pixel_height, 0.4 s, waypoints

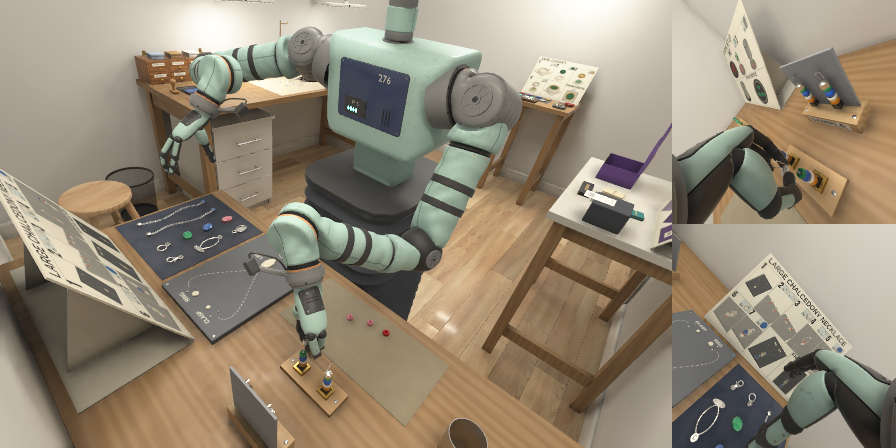R -284 364 702, 0 100 0, -69 0 -72, 81, tips 13 -10 103, 18 89 104, 3 90 105. L 4 511 358, 0 100 1, -48 -1 88, 3, tips 15 -27 90, 15 -47 92, 6 -37 54. Base. Camera 582, 6 57 82, 99 -10 0

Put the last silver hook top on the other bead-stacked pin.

R192163219500500500500t500500500 L304348066499493500497t501497498i501503498m500500500 B500500500
